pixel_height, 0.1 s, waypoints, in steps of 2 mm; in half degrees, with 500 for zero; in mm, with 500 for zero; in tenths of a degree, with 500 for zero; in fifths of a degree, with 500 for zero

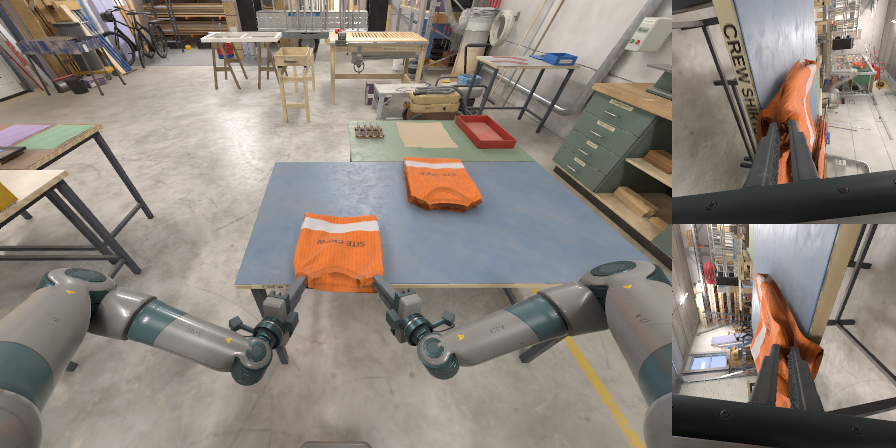R 122 635 428, -35 29 89, 0 95 -31, 13. L -101 635 424, 28 29 92, -1 -95 31, 13. Base. Head 0 43. Camera 1469, 0 68 73, 100 0 0

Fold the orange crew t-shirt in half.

R377280419500500500506 L300281419500500500506 B499500500 E500505
